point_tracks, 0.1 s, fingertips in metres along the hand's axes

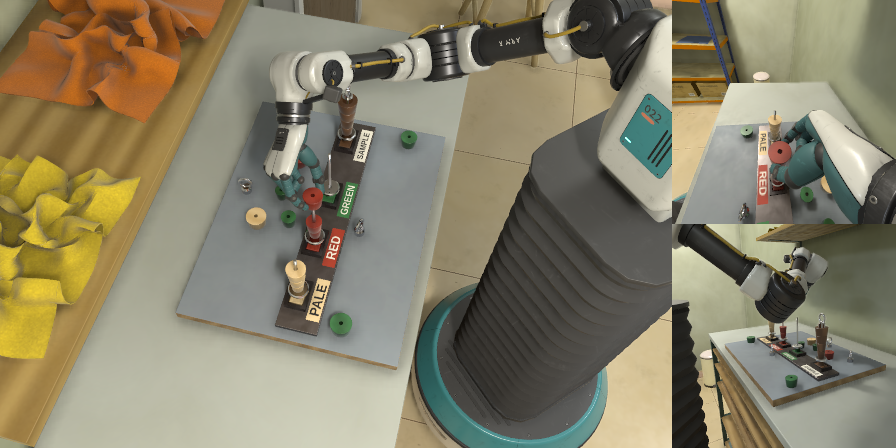R -46 -48 1149, 41 72 56, -62 67 -41, 18, tips 15 23 124, 15 66 125, 7 45 62, -10 42 56, -22 41 51. Base. Camera 1162, 0 -52 -86
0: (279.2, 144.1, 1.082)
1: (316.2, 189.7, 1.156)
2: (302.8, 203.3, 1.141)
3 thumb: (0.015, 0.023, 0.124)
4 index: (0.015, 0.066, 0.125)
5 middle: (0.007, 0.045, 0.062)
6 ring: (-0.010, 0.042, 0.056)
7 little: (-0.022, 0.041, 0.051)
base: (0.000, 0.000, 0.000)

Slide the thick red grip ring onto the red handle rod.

0: (279.6, 147.7, 1.090)
1: (313.6, 195.4, 1.161)
2: (305.6, 203.6, 1.152)
3 thumb: (0.015, 0.031, 0.123)
4 index: (0.016, 0.058, 0.123)
5 middle: (0.007, 0.045, 0.063)
7 little: (-0.021, 0.041, 0.051)
